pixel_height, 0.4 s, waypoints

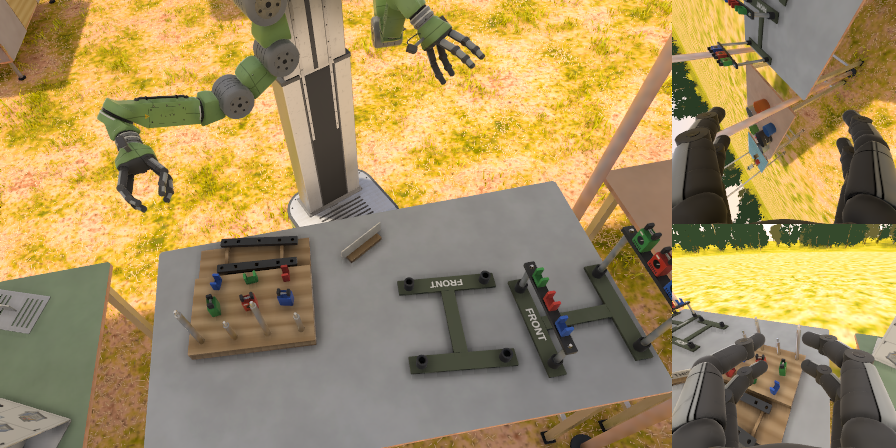R -505 802 665, 43 30 -85, -89 0 -45, 41, tips 18 -28 147, 18 28 147, -18 28 147, -18 -28 147. L 265 774 1035, 60 63 -49, -31 75 58, 126, tips 18 74 147, 18 -74 147, -18 -74 147, -18 74 147. Base. Camera 1139, -7 81 58, 100 9 0

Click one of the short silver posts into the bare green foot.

R151198338501501500501t500499500i500500500m500500500r500500500 L459067365500500500500 B596549608
